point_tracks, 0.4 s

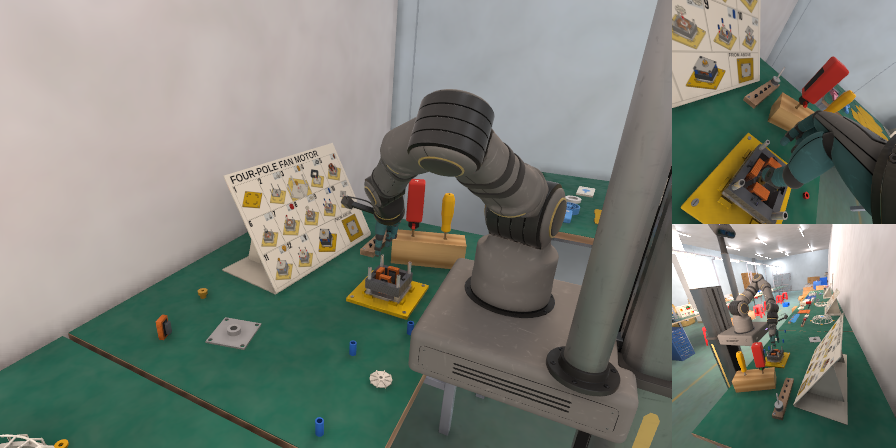R 108 53 1024, -14 88 46, 49 -34 80, 25, tips 13 13 104, 12 65 105, 5 36 62. Base. Camera 577, 1 -92 -40
0: (392.5, 198.8, 0.968)
1: (378.1, 249.8, 1.006)
2: (386.1, 242.3, 1.042)
3: (0.013, 0.013, 0.104)
4: (0.012, 0.065, 0.105)
5: (0.005, 0.036, 0.062)
base: (0.000, 0.000, 0.000)

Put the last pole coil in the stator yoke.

0: (393.0, 198.8, 0.967)
1: (378.6, 249.8, 1.005)
2: (386.6, 242.3, 1.041)
3: (0.012, 0.013, 0.104)
5: (0.005, 0.037, 0.062)
base: (0.022, 0.000, -0.002)
